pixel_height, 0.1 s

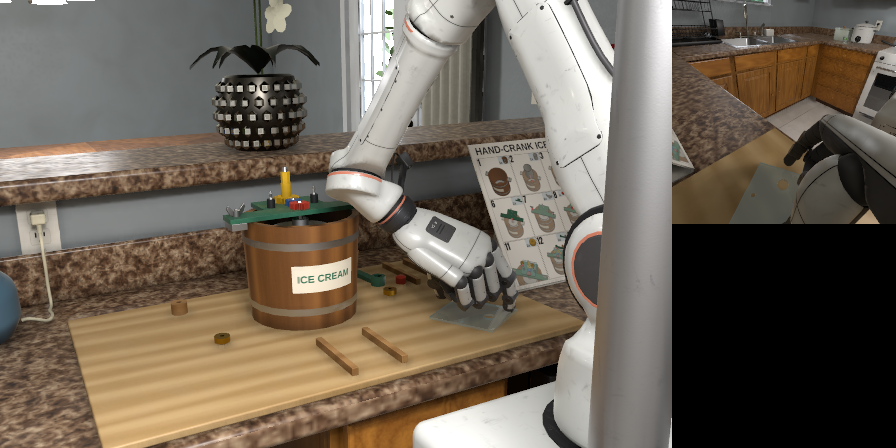R 219 381 1039, 29 87 41, 82 0 -57, 65, tips 21 8 177, 21 125 178, 9 62 106, -14 57 94, -30 56 85. Base. Camera 430, -1 24 97, 100 3 0

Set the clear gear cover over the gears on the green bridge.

R473297043500500500499t500500500i500500500m500500500r500500500l500500500 B500500500
